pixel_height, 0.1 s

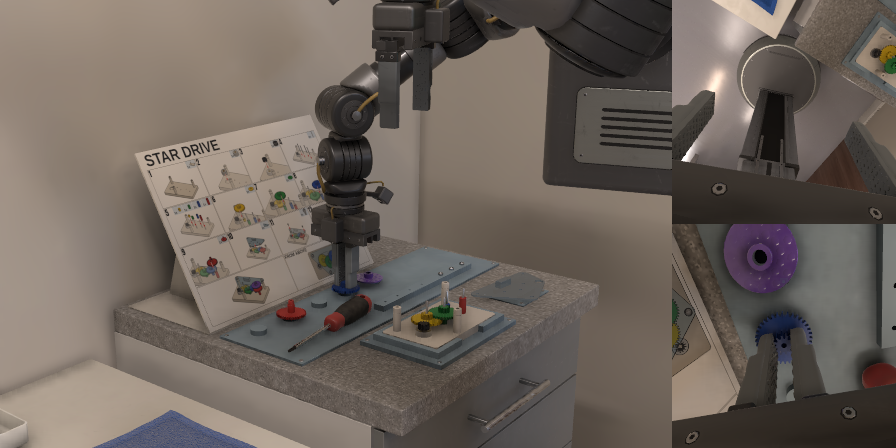R 14 566 1573, 0 100 0, 78 0 -62, 13. L 80 199 1131, 0 100 0, 37 0 93, 110. Camera 593, 0 29 96, 100 0 0

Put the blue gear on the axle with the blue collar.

R350269046500500500487 L405107394
